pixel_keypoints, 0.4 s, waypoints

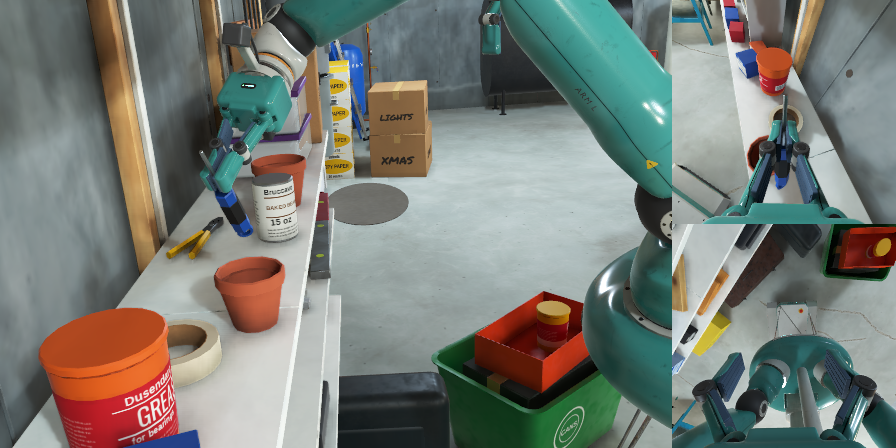R 261 -257 940, 7 94 34, 73 -28 62, 96. L -128 -54 695, -30 82 -49, -94 -15 32, 4. Camera 1257, -7 -94 -34

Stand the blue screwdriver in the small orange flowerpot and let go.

R676124500652247500695234500 L438332507380418478394420477
